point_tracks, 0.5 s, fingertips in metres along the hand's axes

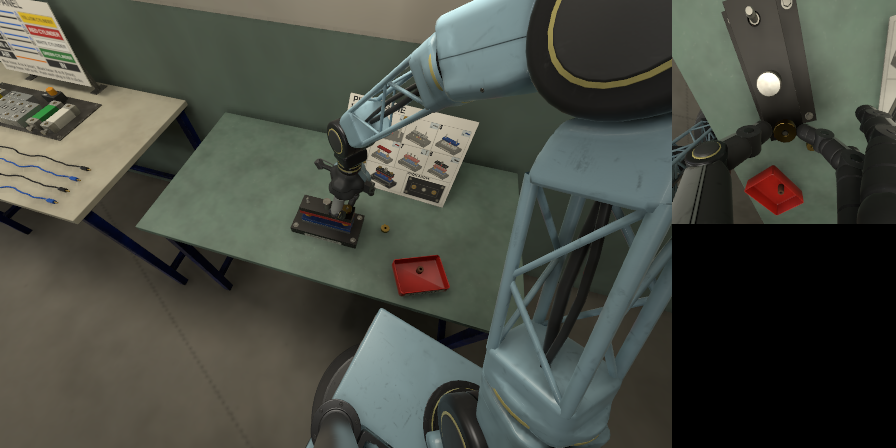R 33 -51 818, 0 51 86, 56 -71 42, 30, tips 0 -27 175, 30 96 176, 0 26 177, -30 95 176. Camera 822, 0 -51 -86
0: (347.5, 180.6, 0.715)
1: (341.3, 212.0, 0.807)
2: (350.3, 200.7, 0.829)
3 thumb: (0.000, -0.027, 0.175)
4 index: (0.030, 0.096, 0.176)
5 middle: (0.000, 0.026, 0.177)
6 ring: (-0.030, 0.095, 0.176)

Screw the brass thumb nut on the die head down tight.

0: (347.7, 180.4, 0.715)
1: (349.1, 212.8, 0.806)
2: (342.7, 199.7, 0.831)
3 thumb: (0.000, -0.027, 0.176)
4 index: (0.030, 0.125, 0.157)
5 middle: (0.000, 0.026, 0.178)
6 ring: (-0.030, 0.124, 0.156)
